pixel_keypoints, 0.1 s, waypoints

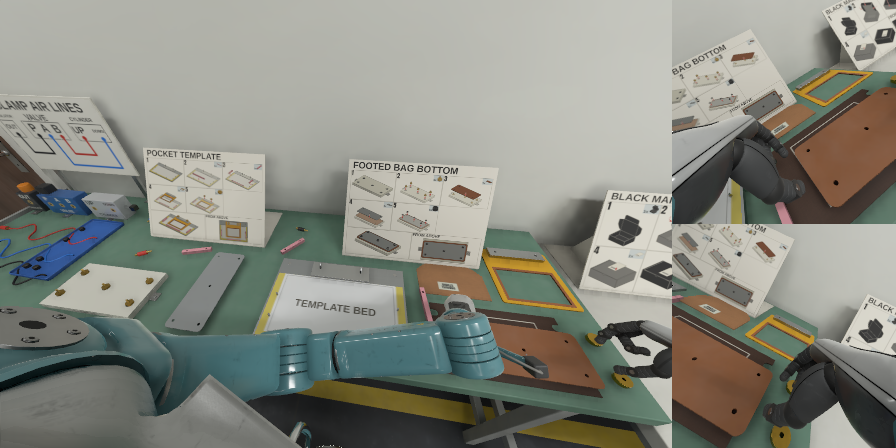R 566 265 458, -30 66 69, 17 -67 72, 24, tips 15 19 124, 15 74 125, 6 43 75. L 273 234 491, 29 74 61, -24 67 -70, 25, tips 15 -19 125, 15 -74 125, 6 -44 74. Base. Head 28 41. Camera 554, 0 -76 -65

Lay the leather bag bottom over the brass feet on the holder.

R850663507782713500764673510t500499500i500499500m500500500 L626617512625674511621648504t500501500i500500500m500500499 B500500500 E496500
